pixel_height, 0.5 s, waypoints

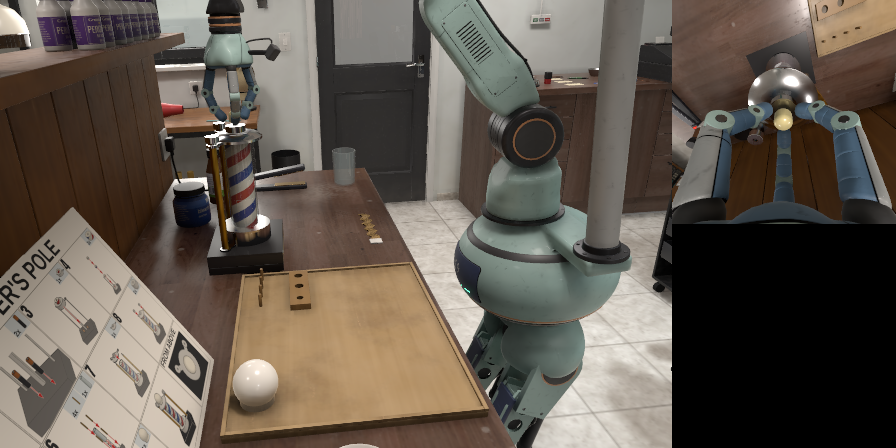R -206 187 1020, -1 100 0, -69 -1 -72, 31, tips 0 -24 147, 20 12 146, -20 12 147. Base. Camera 494, -1 39 92, 100 3 0

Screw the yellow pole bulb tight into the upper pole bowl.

R233113308500500500473t500506500i492495500m506496499 B500500500
